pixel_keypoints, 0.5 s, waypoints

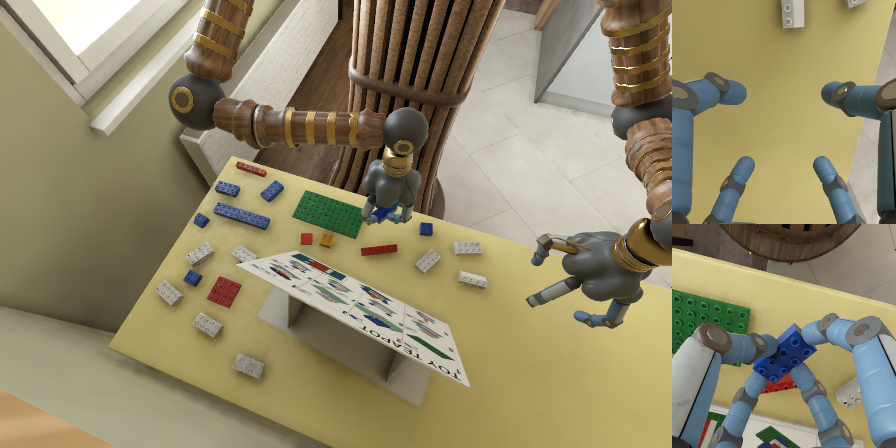R 127 -37 828, 1 46 89, 62 69 -37, 25, tips 0 -23 176, 38 0 179, 0 22 176, -38 0 179. L 464 130 660, 1 45 89, -42 -81 41, 106, tips 0 63 179, 63 0 179, 0 -63 179, -63 0 179. Base. Camera 1493, 0 -46 -89

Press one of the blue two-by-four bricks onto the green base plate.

R523429523520462519522476522t500523485i453500472m500467476r547500472 L763563500699551502744635498i500500500m500500500r500500500 B500500500
